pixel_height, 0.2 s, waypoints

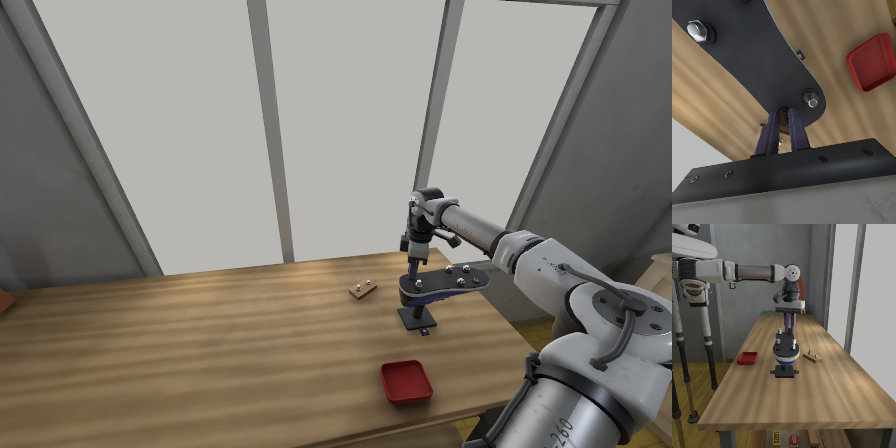R 222 446 512, 1 100 0, -26 0 -97, 15. Base. Camera 628, 0 49 87, 100 0 0

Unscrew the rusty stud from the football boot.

R411271181500444500485 B501500500
